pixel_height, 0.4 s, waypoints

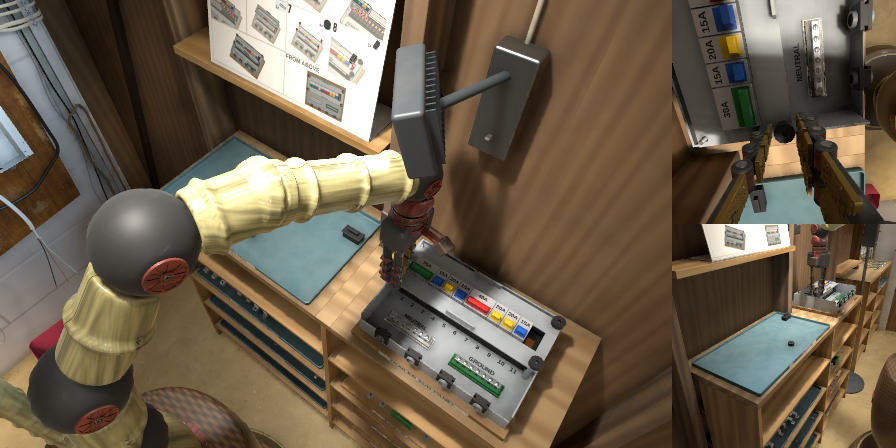R 113 813 510, -1 100 -1, -69 -1 -72, 29. Base. Camera 919, -1 79 61, 100 1 0

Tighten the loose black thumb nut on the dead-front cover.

R397270107502406501500 B500500500
